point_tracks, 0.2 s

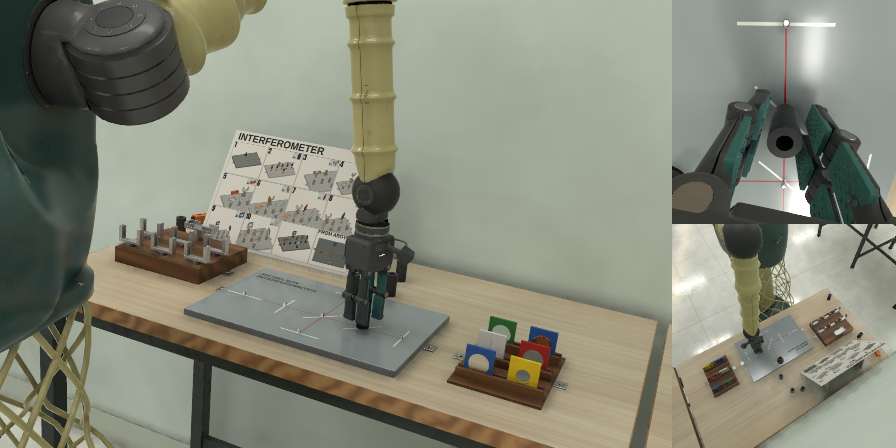R 53 162 1441, -8 96 28, -67 15 -73, 34. Base. Camera 590, 9 -96 -28
0: (369.1, 248.5, 1.408)
1: (372.1, 305.4, 1.461)
2: (353.7, 312.1, 1.421)
base: (0.000, 0.000, 0.000)

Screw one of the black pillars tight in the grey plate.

0: (369.0, 248.7, 1.408)
1: (366.1, 303.9, 1.467)
2: (359.3, 314.0, 1.416)
